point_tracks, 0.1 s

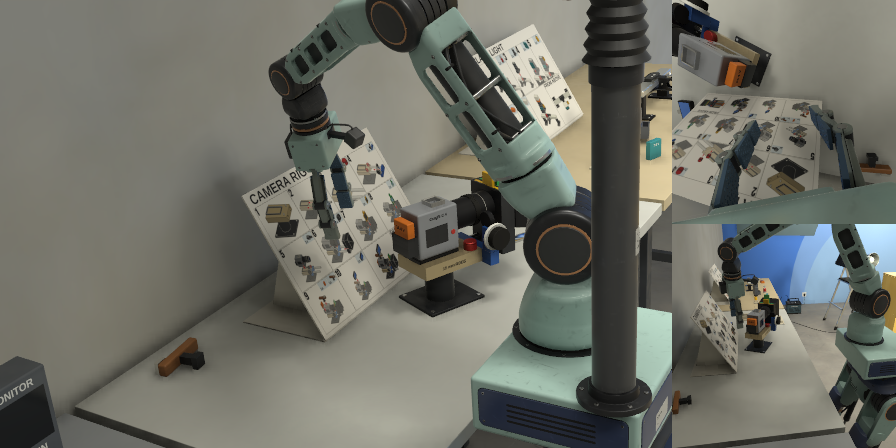R 3 -18 1746, 24 80 56, -27 61 -75, 80. Base. Camera 870, -10 -92 -38
0: (319.9, 155.8, 1.679)
1: (344.3, 196.1, 1.783)
2: (329.2, 230.3, 1.708)
base: (0.000, 0.000, 0.000)

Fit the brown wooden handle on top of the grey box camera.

0: (310.5, 162.7, 1.670)
1: (344.6, 198.1, 1.783)
2: (302.0, 243.6, 1.694)
